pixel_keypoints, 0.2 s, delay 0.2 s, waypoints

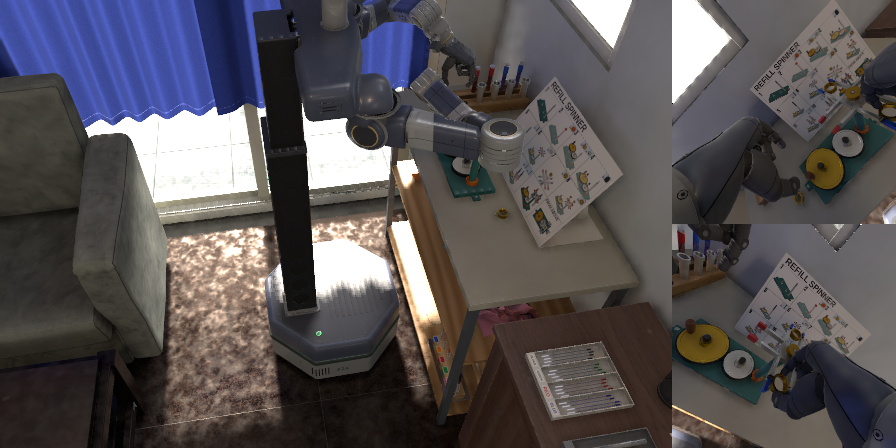R 346 -237 1621, 3 66 75, 99 -13 8, 13, tips 15 29 124, 15 70 125, 6 45 63, -10 43 56, -22 41 51. L 358 -416 1696, 1 66 75, -100 -6 7, 31, tips 15 -15 124, 15 -78 125, 6 -44 74, -10 -41 66, -21 -39 60. Base. Camera 2069, -2 -66 -75

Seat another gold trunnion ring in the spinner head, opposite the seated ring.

R627321500617373500625372499t500504499i500495499m500500500r500500500l501500500 L625238511609291511628292511t500500500i500500500m500500499r500500500l500500500 B500500500
